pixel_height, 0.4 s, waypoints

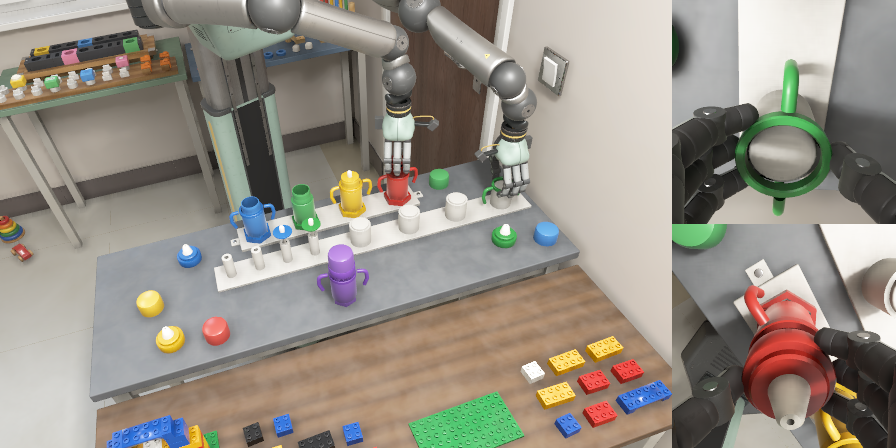R 101 802 1088, 0 100 0, -14 0 -99, 51, tips 0 -32 144, 23 28 145, 0 37 147, -23 30 145. L 367 861 1045, -1 100 0, -29 -1 96, 53, tips 0 36 144, 23 -25 146, 0 -35 147, -23 -28 146. Base. Camera 933, -5 68 73, 100 7 0

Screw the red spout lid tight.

R397161131500605501485t500534487i500485497m500473493r500483497 L502183072500500500486t500454480i500522493m500534490r500529488 B500500500
